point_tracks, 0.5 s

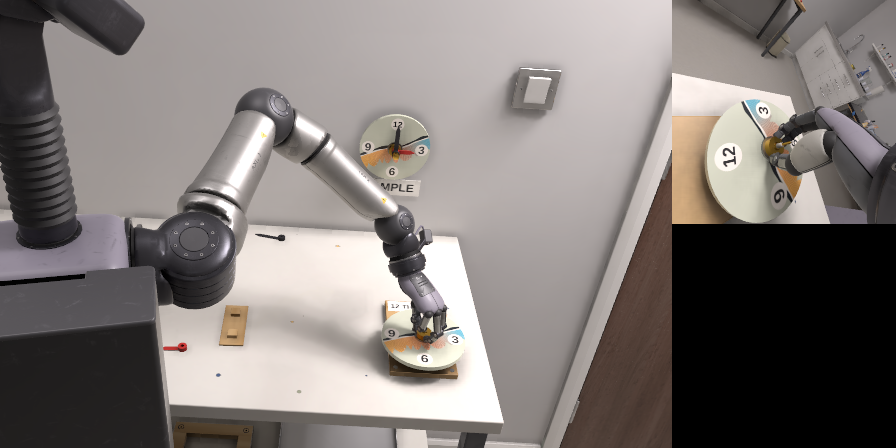R 158 190 1154, -6 84 54, 60 46 -66, 16, tips 7 25 104, 20 54 105, 5 54 105, -8 36 47. Base. Camera 830, 6 -84 -54
0: (433.2, 275.8, 1.089)
1: (416.6, 323.7, 1.166)
2: (430.6, 335.3, 1.142)
3: (0.007, 0.025, 0.104)
4: (0.020, 0.054, 0.105)
5: (0.005, 0.054, 0.105)
6: (-0.008, 0.036, 0.047)
base: (0.000, 0.000, 0.000)

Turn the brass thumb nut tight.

0: (433.5, 276.2, 1.088)
1: (421.2, 326.1, 1.161)
2: (426.9, 333.3, 1.146)
3: (0.024, 0.058, 0.087)
4: (0.017, 0.040, 0.100)
5: (0.004, 0.038, 0.098)
6: (-0.008, 0.037, 0.047)
